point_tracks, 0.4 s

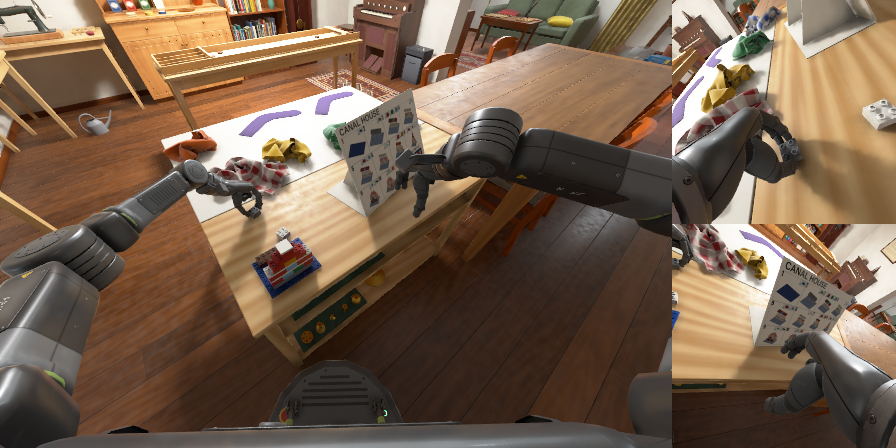R 169 -61 519, 0 64 77, -19 -76 62, 76, tips 15 2 125, 24 93 126, 6 92 125, -10 40 66, -22 39 60. L -286 -51 770, 15 70 70, -56 64 -52, 29, tips 15 -23 125, 24 -67 126, 6 -68 125, -10 -40 66, -21 -39 60. Base. Head -1 48. Camera 585, 0 -64 -77
0: (423.8, 150.9, 0.427)
1: (416.6, 211.6, 0.490)
2: (400.3, 183.3, 0.549)
3: (0.015, 0.002, 0.125)
4: (0.024, 0.093, 0.126)
5: (0.006, 0.092, 0.125)
6: (-0.010, 0.040, 0.066)
7: (-0.022, 0.039, 0.060)
10: (235.8, 179.0, 0.686)
11: (246.2, 212.6, 0.757)
12: (257.1, 203.9, 0.783)
13: (0.015, -0.023, 0.125)
14: (0.024, -0.067, 0.126)
15: (0.006, -0.068, 0.125)
16: (-0.010, -0.040, 0.066)
17: (-0.021, -0.039, 0.060)
base: (0.000, 0.000, 0.000)
head: (-0.019, 0.831)

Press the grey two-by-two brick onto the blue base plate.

0: (423.8, 150.9, 0.427)
1: (416.6, 211.6, 0.490)
2: (400.3, 183.3, 0.550)
4: (0.023, 0.092, 0.125)
6: (-0.010, 0.040, 0.067)
7: (-0.021, 0.039, 0.060)
10: (235.7, 179.1, 0.686)
11: (248.2, 211.0, 0.762)
12: (255.0, 205.5, 0.778)
13: (0.018, -0.057, 0.113)
14: (0.021, -0.050, 0.121)
15: (0.006, -0.054, 0.120)
16: (-0.010, -0.040, 0.063)
17: (-0.021, -0.039, 0.058)
head: (-0.022, 0.830)
